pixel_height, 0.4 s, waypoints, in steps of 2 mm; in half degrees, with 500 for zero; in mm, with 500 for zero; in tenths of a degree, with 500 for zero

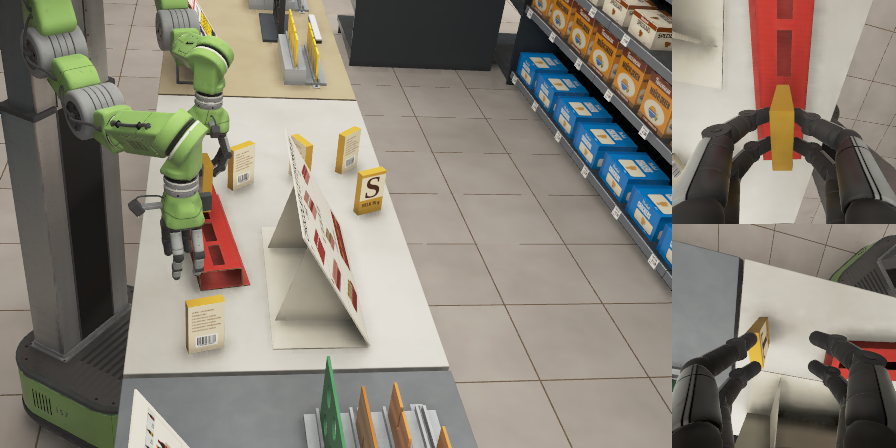R -200 884 1182, 0 100 0, -37 0 93, 55, tips 19 -36 147, 18 35 146, -18 36 147, -18 -35 147. L -209 899 1549, -4 100 -6, -95 -6 -29, 16, tips 19 14 147, 18 -18 147, -18 -17 146, -18 15 146. Base. Camera 1864, 5 55 83, 100 -9 0

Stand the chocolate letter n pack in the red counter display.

R181257491500500500501t500500500i500501501m500500500r500500500 L208168478483503511485t500481491i500527488m500525488r500477489 B500500500
